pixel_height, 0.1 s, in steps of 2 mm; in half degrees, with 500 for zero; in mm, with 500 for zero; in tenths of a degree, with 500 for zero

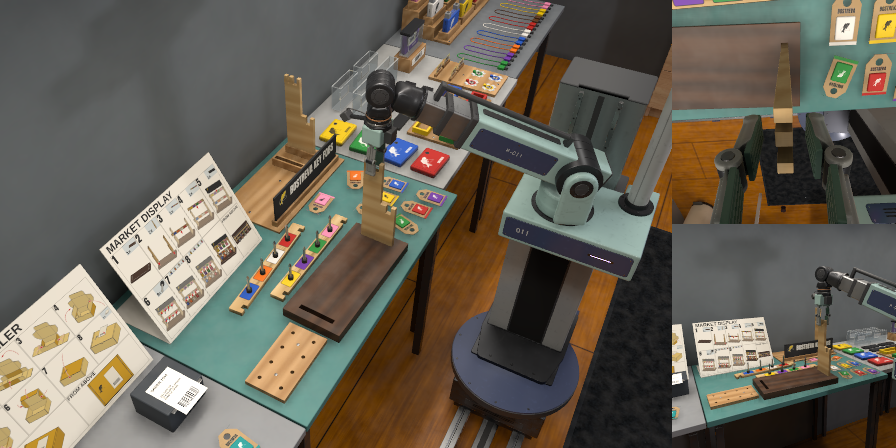R 106 1062 1356, -1 100 0, 52 1 86, 34. Base. Camera 2148, 0 68 73, 100 0 0

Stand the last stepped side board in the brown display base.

R367147565498495518500 B500500500
